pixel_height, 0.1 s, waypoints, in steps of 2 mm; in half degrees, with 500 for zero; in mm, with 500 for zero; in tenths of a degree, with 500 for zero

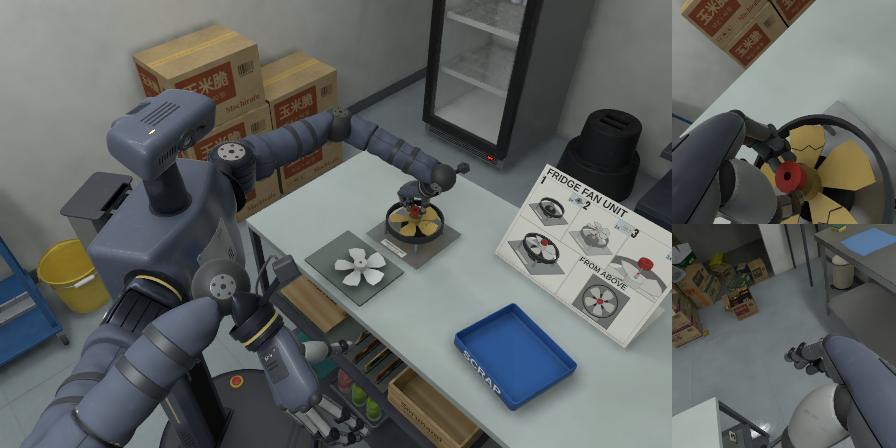R -1 642 353, 73 66 18, 10 16 -98, 96, tips 15 -12 123, 21 106 124, 4 106 125, -13 107 122, -28 104 102. L 198 1055 1151, 1 100 -1, 57 -1 -82, 24, tips 15 -27 124, 24 -67 125, 6 -65 125, -10 -43 56, -22 -42 50. Base. Camera 1961, -3 69 72, 100 4 0

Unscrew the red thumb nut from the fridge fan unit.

R353386660 L414209454500523500499t500500500i500499500m500499500r500500500l501501500 B500500500
